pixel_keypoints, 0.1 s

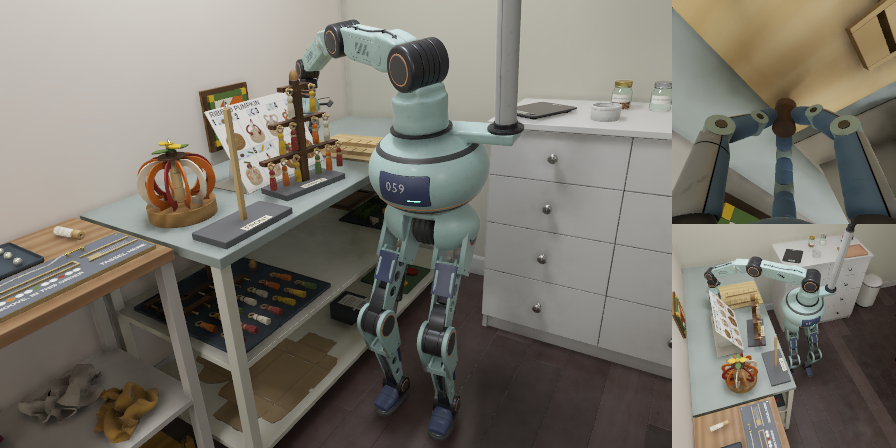R -108 -359 1975, 0 89 46, -22 45 -87, 16, tips 0 -16 146, 15 8 146, -13 8 146. Base. Camera 1283, -7 -91 -40

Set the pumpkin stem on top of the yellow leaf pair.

R471318499472361496471363502t500512494i484491491m515491491 B500500500
